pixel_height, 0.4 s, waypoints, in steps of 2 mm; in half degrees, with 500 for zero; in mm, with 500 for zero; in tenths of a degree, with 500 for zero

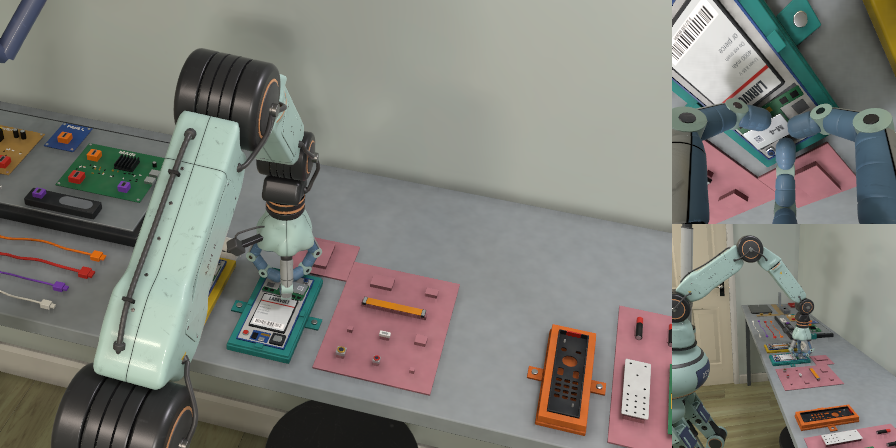R -37 1120 1211, 0 100 -4, -10 4 99, 19, tips 0 -21 133, 11 6 128, -16 11 132. Base. Camera 1989, 3 63 77, 100 -4 0

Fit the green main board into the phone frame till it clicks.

R283284434500487500486t500506497i500500500m503491496
